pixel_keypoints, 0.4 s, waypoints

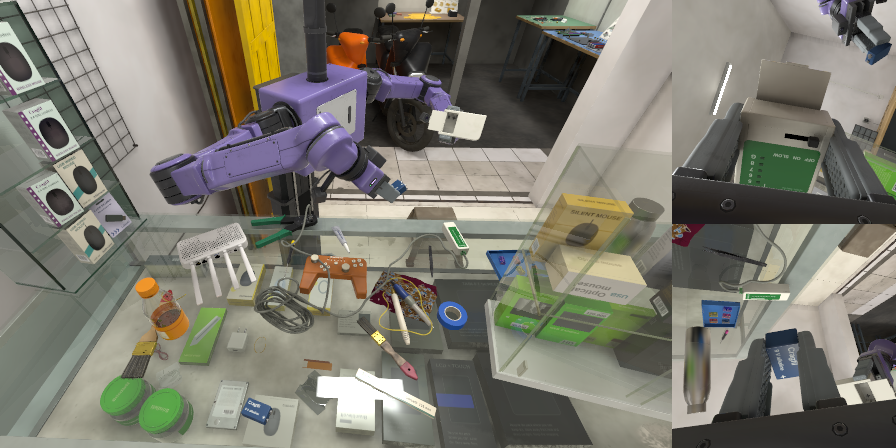R 109 -70 651, 62 30 73, -48 -59 65, 25. L 305 -272 827, -38 20 -91, -19 94 28, 63. Base. Camera 1608, -1 -74 -67

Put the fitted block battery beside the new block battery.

R461478417501535419499524398 L613355500608369498615328502
